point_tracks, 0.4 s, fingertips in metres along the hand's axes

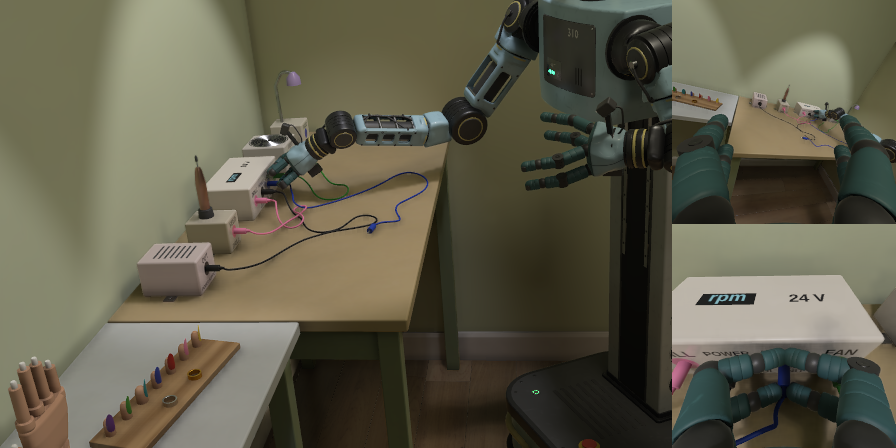R -158 -106 2110, -77 51 38, 19 -39 90, 0, tips 19 -4 110, 19 6 110, -19 10 107, -19 -10 107. L 330 -118 1402, -87 -2 49, 38 -66 65, 112, tips 19 66 131, 19 -66 131, -19 -66 131, -19 66 131. Base. Camera 1528, -11 -92 -38
0: (307.1, 152.4, 2.064)
1: (268.5, 180.8, 2.101)
2: (270.6, 177.9, 2.119)
3 thumb: (0.019, -0.004, 0.110)
4 index: (0.019, 0.006, 0.110)
5 middle: (-0.019, 0.010, 0.107)
6 ring: (-0.019, -0.010, 0.107)
10: (617.2, 147.9, 1.343)
11: (549.2, 125.3, 1.445)
12: (530.6, 174.8, 1.359)
13 thumb: (0.019, 0.066, 0.131)
14 index: (0.019, -0.066, 0.131)
15 middle: (-0.019, -0.066, 0.131)
16 ring: (-0.019, 0.066, 0.131)
base: (0.000, 0.000, 0.000)

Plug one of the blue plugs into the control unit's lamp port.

0: (305.7, 152.5, 2.066)
1: (266.9, 180.6, 2.103)
2: (269.1, 177.8, 2.121)
3 thumb: (0.019, 0.001, 0.106)
4 index: (0.019, -0.002, 0.104)
5 middle: (-0.019, 0.004, 0.105)
6 ring: (-0.019, -0.003, 0.105)
10: (614.5, 148.0, 1.344)
11: (546.6, 125.8, 1.446)
12: (528.1, 175.3, 1.360)
